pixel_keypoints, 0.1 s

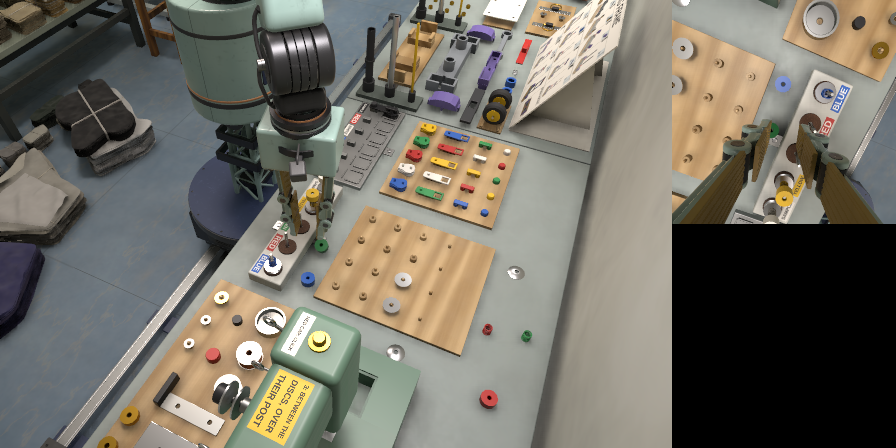R -51 -2 934, 0 64 77, -98 -14 12, 37. Base. Camera 1590, 0 -65 -76

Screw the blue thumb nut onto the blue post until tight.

R467441492486508498455513486 B500500500
